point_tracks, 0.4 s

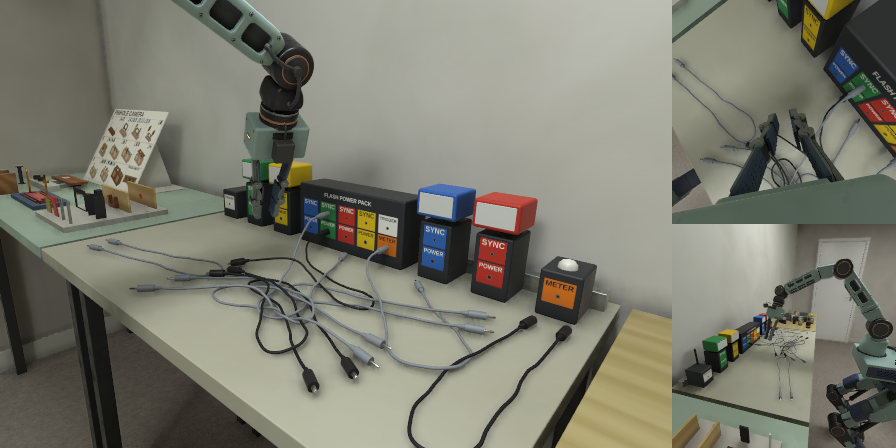R -134 -35 838, -21 76 62, 89 -11 44, 22. Base. Camera 312, 2 -96 -27
0: (272.7, 150.8, 0.764)
1: (254.6, 205.8, 0.829)
2: (275.5, 203.8, 0.847)
base: (0.000, 0.000, 0.000)

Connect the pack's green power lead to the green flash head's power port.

0: (265.5, 159.9, 0.762)
1: (239.1, 217.8, 0.803)
2: (255.4, 213.3, 0.836)
